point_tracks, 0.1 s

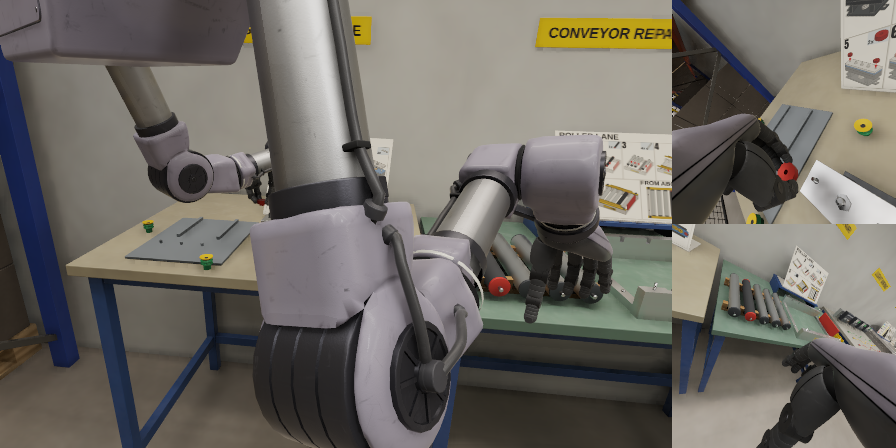R 294 104 562, -2 94 34, 71 -22 67, 96, tips 15 -12 123, 26 105 124, 5 106 125, -16 106 122, -40 102 103. L -197 -67 1082, -7 95 29, 84 21 -51, 20, tips 15 -29 124, 22 -64 125, 5 -64 125, -12 -43 56, -28 -40 51. Base. Camera 444, 2 -94 -33
0: (564.5, 215.7, 0.522)
1: (530.3, 312.8, 0.523)
2: (560.0, 283.8, 0.601)
3: (0.015, -0.012, 0.123)
4: (0.026, 0.105, 0.124)
5: (0.005, 0.106, 0.125)
6: (-0.016, 0.106, 0.122)
7: (-0.040, 0.102, 0.103)
10: (262.3, 153.0, 1.047)
11: (267.1, 199.3, 1.072)
12: (256.2, 196.6, 1.092)
13: (0.015, -0.029, 0.124)
14: (0.022, -0.064, 0.125)
15: (0.005, -0.064, 0.125)
16: (-0.012, -0.043, 0.056)
17: (-0.028, -0.040, 0.051)
base: (0.000, 0.000, 0.000)

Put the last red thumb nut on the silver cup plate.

0: (564.6, 216.0, 0.521)
1: (530.2, 313.0, 0.523)
2: (559.9, 284.1, 0.600)
10: (266.2, 154.3, 1.054)
11: (271.6, 199.2, 1.088)
12: (263.5, 198.1, 1.097)
13: (0.016, -0.045, 0.120)
14: (0.021, -0.056, 0.123)
15: (0.005, -0.056, 0.122)
16: (-0.012, -0.042, 0.056)
17: (-0.027, -0.040, 0.051)
